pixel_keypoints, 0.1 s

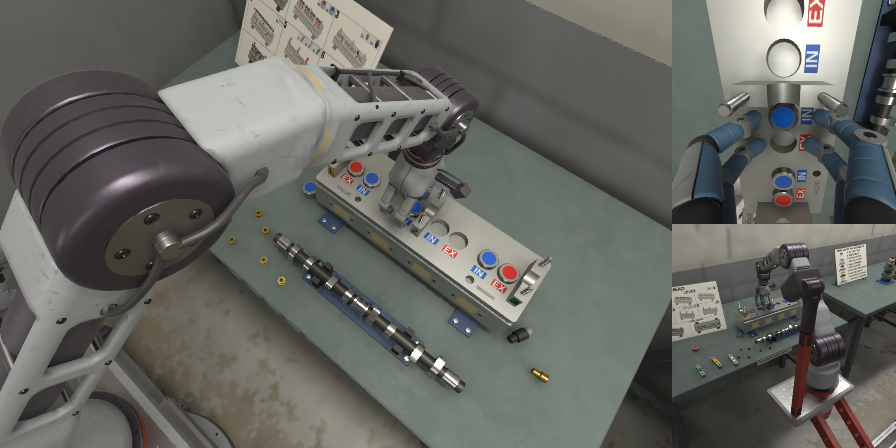R 133 -44 713, 1 42 91, -62 71 -32, 56, tips 19 -32 147, 18 40 147, -18 31 147, -18 -31 147. Base. Camera 1639, -1 -42 -91

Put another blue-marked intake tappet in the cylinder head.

R581410501579445499559483502t500500500i500492500m500502500r500498501
